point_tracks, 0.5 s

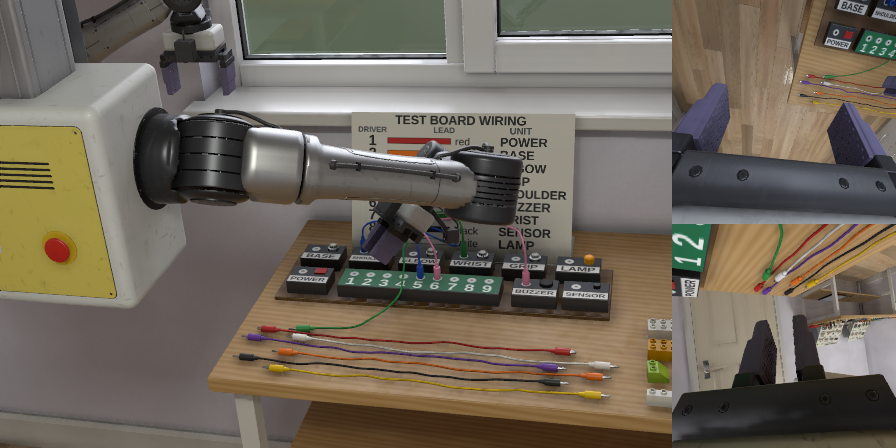R 71 46 1770, -58 81 7, 43 38 -82, 19. L -236 -242 1808, 9 89 45, 96 4 -28, 94. Base. Camera 974, -9 -89 -45
0: (417.9, 192.9, 1.762)
1: (371.2, 245.2, 1.786)
2: (381.8, 254.3, 1.753)
10: (189.2, 17.3, 1.755)
11: (230.2, 84.6, 1.792)
12: (170.1, 84.2, 1.825)
base: (0.000, 0.000, 0.000)

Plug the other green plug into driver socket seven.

0: (398.4, 250.7, 1.795)
1: (339.7, 285.5, 1.819)
2: (345.2, 296.3, 1.785)
10: (189.2, 17.5, 1.754)
11: (230.1, 84.8, 1.792)
12: (170.1, 84.4, 1.824)
